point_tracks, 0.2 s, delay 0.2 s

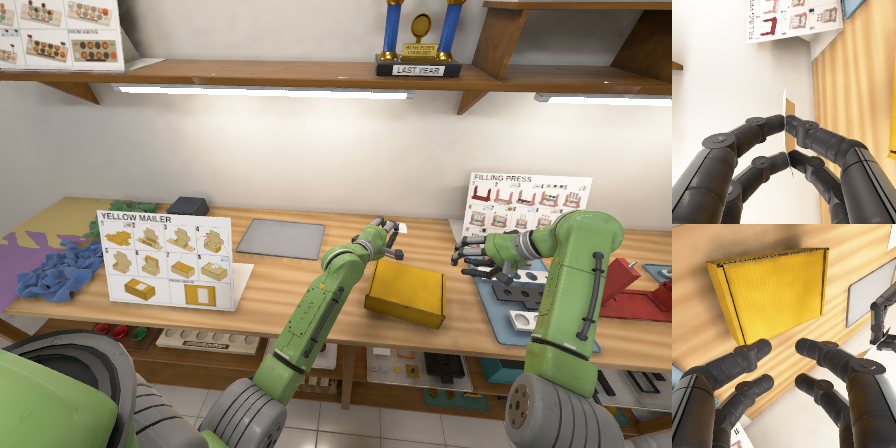R 328 97 656, -42 32 85, -77 -62 -14, 20, tips 19 -18 147, 18 18 146, -18 18 147, -18 -18 147. L 157 15 740, 57 -31 76, -6 91 42, 0, tips 18 6 146, 18 -5 146, -18 -1 143, -18 10 147. Base. Camera 745, 0 -75 -66
0: (508.2, 249.4, 0.554)
1: (467.2, 264.9, 0.658)
2: (456.4, 255.7, 0.653)
3: (0.019, -0.018, 0.147)
4: (0.018, 0.018, 0.146)
5: (-0.018, 0.018, 0.147)
6: (-0.018, -0.018, 0.147)
10: (369.5, 243.6, 0.649)
11: (388.1, 231.4, 0.745)
12: (389.2, 225.2, 0.736)
13: (0.018, 0.006, 0.146)
14: (0.018, -0.005, 0.146)
15: (-0.018, -0.001, 0.143)
16: (-0.018, 0.010, 0.147)
base: (0.000, 0.000, 0.000)

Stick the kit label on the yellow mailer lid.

0: (505.4, 257.8, 0.622)
1: (469.8, 276.7, 0.717)
2: (459.3, 268.1, 0.714)
10: (389.3, 281.3, 0.631)
11: (407.5, 266.1, 0.725)
12: (408.9, 260.1, 0.717)
13: (0.018, -0.011, 0.137)
14: (0.018, 0.018, 0.133)
15: (-0.018, 0.016, 0.132)
16: (-0.018, -0.005, 0.140)
